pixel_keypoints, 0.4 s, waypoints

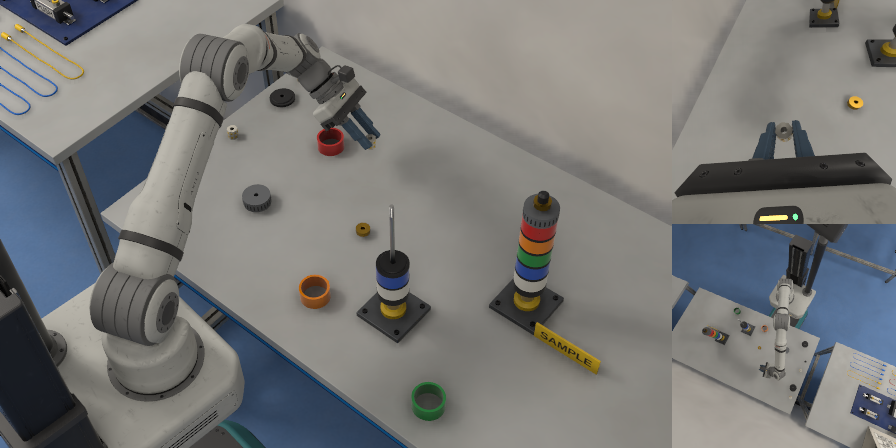R 69 -177 1926, 65 72 26, -52 67 -53, 23. Base. Camera 2194, -6 -65 -75

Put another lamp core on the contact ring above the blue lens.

R498308415542372415534386418 B500500500
